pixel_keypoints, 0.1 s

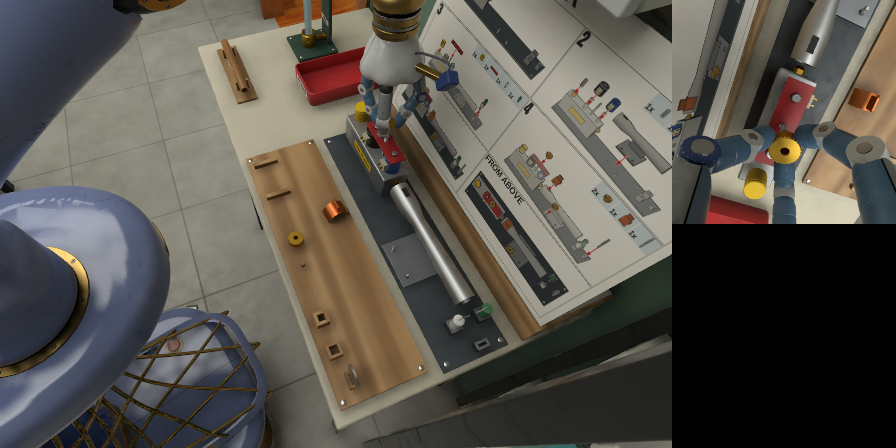R 82 -162 635, 4 59 81, -97 23 -12, 20, tips 0 -17 146, 16 9 146, -16 9 146. Base. Camera 593, 2 -50 -87

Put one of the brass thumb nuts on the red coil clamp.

R556246508558348505544352508t500509496i489493495m512492494
